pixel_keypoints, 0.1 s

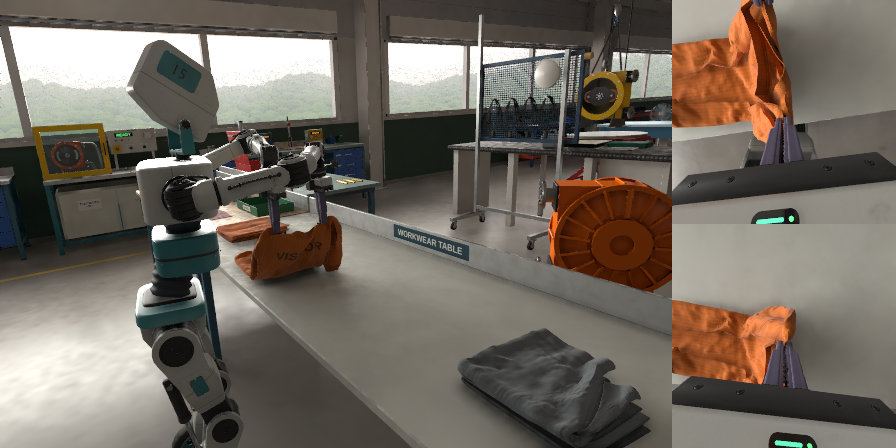R -47 -15 1586, 11 95 29, 52 19 -83, 3. L -210 19 1491, 6 97 25, 52 19 -83, 3. Base. Camera 1417, -5 -97 -25

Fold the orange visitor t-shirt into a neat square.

R480445510484491507485491513 L435456508441507505436504510 B500500484
